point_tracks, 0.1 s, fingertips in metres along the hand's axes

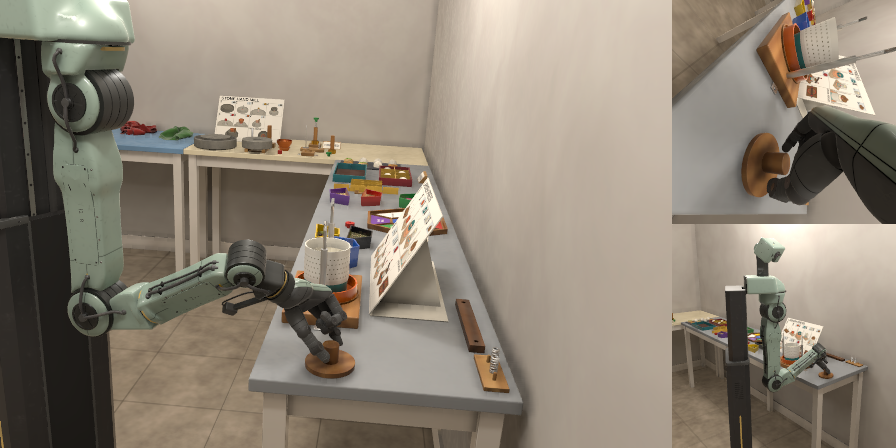R -12 247 1212, 52 85 2, 38 -25 89, 31, tips 19 21 149, 20 91 150, 8 52 90, -13 49 80. Base. Camera 632, 5 -96 -29
0: (298.0, 294.3, 1.209)
1: (323.9, 350.4, 1.189)
2: (333.7, 339.5, 1.234)
3 thumb: (0.019, 0.021, 0.149)
4 index: (0.020, 0.091, 0.150)
5 middle: (0.008, 0.052, 0.090)
6 ring: (-0.013, 0.049, 0.080)
base: (0.000, 0.000, 0.000)

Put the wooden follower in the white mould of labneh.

0: (298.3, 294.2, 1.209)
1: (324.3, 350.0, 1.190)
2: (333.5, 339.8, 1.233)
3 thumb: (0.019, 0.025, 0.149)
4 index: (0.019, 0.088, 0.150)
5 middle: (0.008, 0.053, 0.090)
6 ring: (-0.013, 0.048, 0.080)
